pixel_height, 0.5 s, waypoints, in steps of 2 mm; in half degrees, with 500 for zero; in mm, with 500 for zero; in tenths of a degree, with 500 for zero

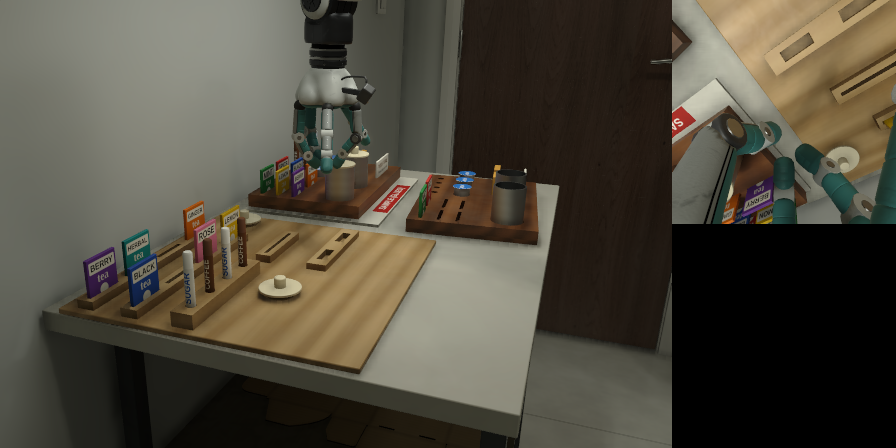R -13 242 1029, -1 100 -1, -96 -1 29, 19, tips 0 -17 147, 113 -36 129, 10 15 147, -10 14 146, -112 -37 130. Base. Camera 1174, 0 33 95, 100 -1 0

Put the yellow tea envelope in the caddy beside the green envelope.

R228188452500505499501t500500500i500500501m500500500r499500500l500500500 B500500500
